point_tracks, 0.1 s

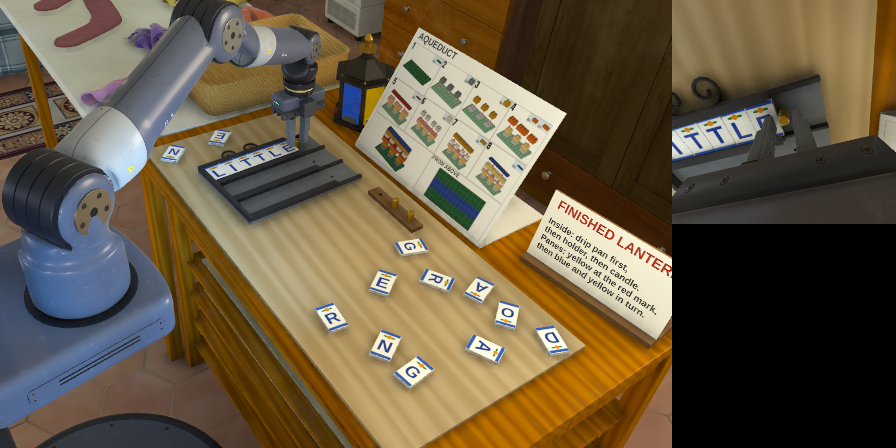R -87 -193 1537, -7 77 63, 79 -34 51, 24. Base. Camera 878, 6 -77 -64
0: (297.9, 89.7, 1.461)
1: (288.2, 140.2, 1.526)
2: (304.1, 134.8, 1.548)
base: (0.000, 0.000, 0.000)

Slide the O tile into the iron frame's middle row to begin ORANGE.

0: (298.9, 85.3, 1.453)
1: (289.1, 136.2, 1.517)
2: (305.0, 130.9, 1.539)
